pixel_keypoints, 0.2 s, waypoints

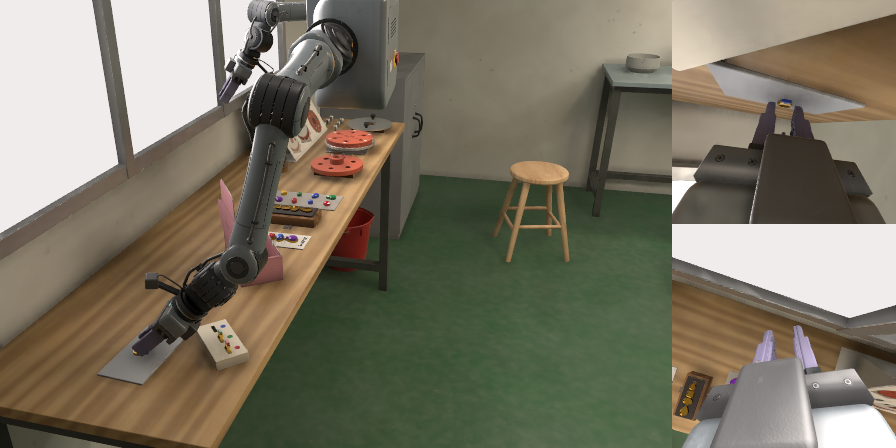R -349 -401 2004, -55 76 35, -21 -54 82, 28. L -378 234 1259, -73 59 34, -9 42 -90, 25. Base. Camera 767, -1 -91 -42

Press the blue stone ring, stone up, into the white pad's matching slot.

R408260500389313500388304500 L348630502305689501313669501 B500500500
